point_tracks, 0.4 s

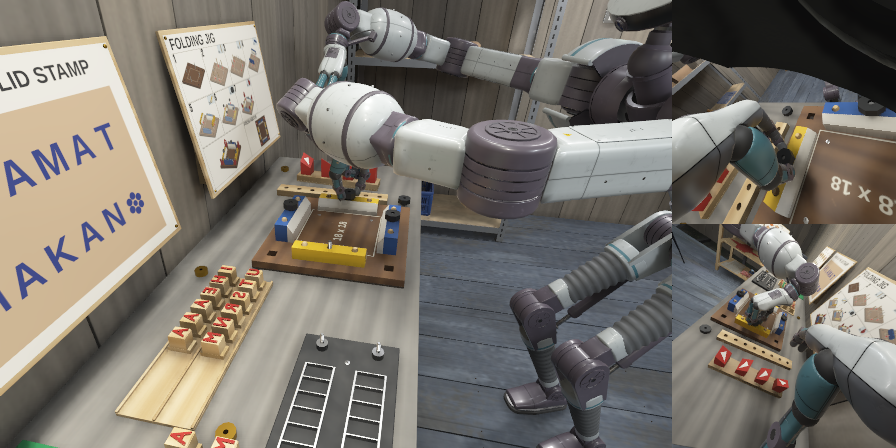R -6 -349 1148, -2 87 49, -35 46 -82, 119, tips 22 -35 139, 30 150 140, 6 151 141. L 33 -83 970, -1 87 50, -82 28 -50, 13, tips 22 -35 153, 24 -81 154, 9 -56 79. Camera 479, 1 -87 -50
0: (333.4, 62.1, 1.089)
1: (340.7, 100.9, 1.205)
2: (324.2, 110.7, 1.091)
3: (0.022, -0.035, 0.139)
4: (0.030, 0.150, 0.140)
5: (0.006, 0.151, 0.141)
10: (349.7, 143.7, 0.910)
11: (342.9, 191.6, 0.962)
12: (353.5, 188.5, 0.979)
13: (0.022, -0.035, 0.153)
14: (0.024, -0.081, 0.154)
15: (0.009, -0.056, 0.079)

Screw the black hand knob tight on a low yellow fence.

0: (333.6, 61.9, 1.089)
1: (340.9, 100.8, 1.205)
2: (324.4, 110.5, 1.091)
3: (0.021, -0.035, 0.139)
4: (0.030, 0.149, 0.139)
10: (349.6, 143.7, 0.910)
11: (344.2, 191.2, 0.964)
12: (352.0, 188.9, 0.976)
13: (0.023, -0.038, 0.153)
14: (0.024, -0.079, 0.154)
